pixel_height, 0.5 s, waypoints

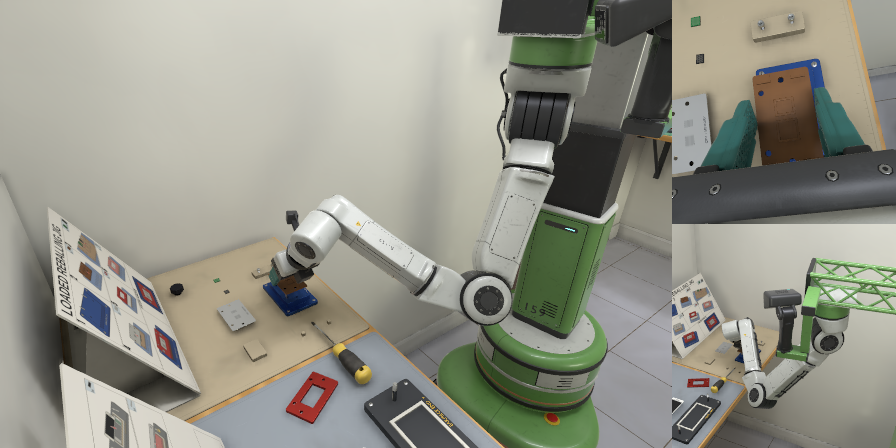R -133 560 808, -37 75 55, 84 0 55, 55. Base. Camera 630, -1 47 88, 100 3 0

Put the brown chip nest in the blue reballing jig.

R287275058500500500494 B500500500
